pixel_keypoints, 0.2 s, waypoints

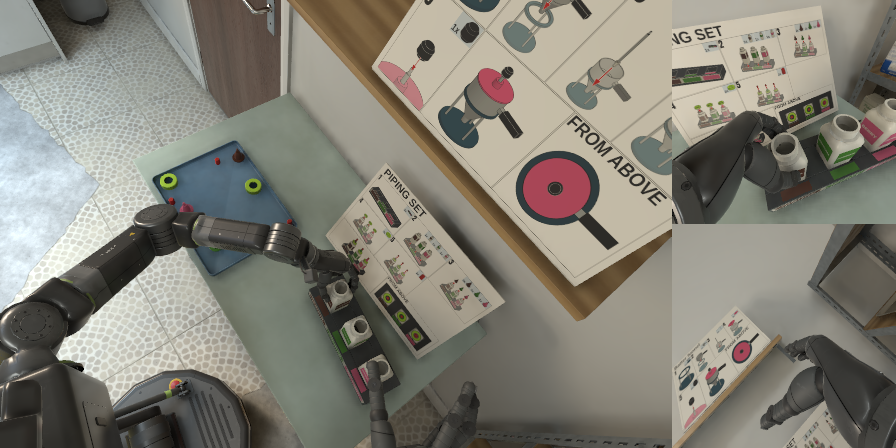R 103 194 497, 22 -91 35, 96 15 -22, 96, tips 15 -12 123, 21 106 124, 4 106 125, -13 107 122, -28 104 102. L 9 166 991, 12 80 59, -89 35 -29, 49, tips 16 -14 125, 24 -78 126, 6 -78 126, -10 -43 56, -22 -42 50. Base. Camera 1067, 13 -44 -89

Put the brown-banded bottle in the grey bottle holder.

R566880500536717500630750500 L497545501493605503513593499t499491499i500505499m501504499r500500500l501500500 B500500500
